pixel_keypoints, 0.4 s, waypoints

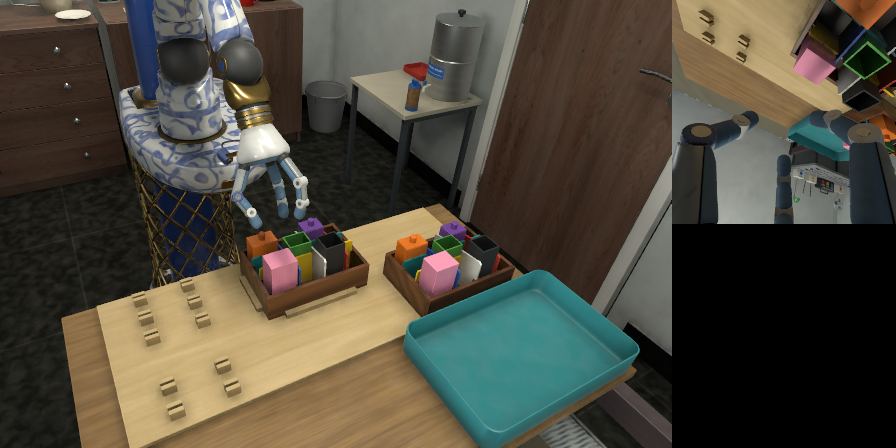R -97 -18 845, 23 96 16, 87 -28 42, 66, tips 0 -41 147, 36 20 147, -36 20 147. Base. Camera 758, 6 -79 -61

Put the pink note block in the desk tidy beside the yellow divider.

done
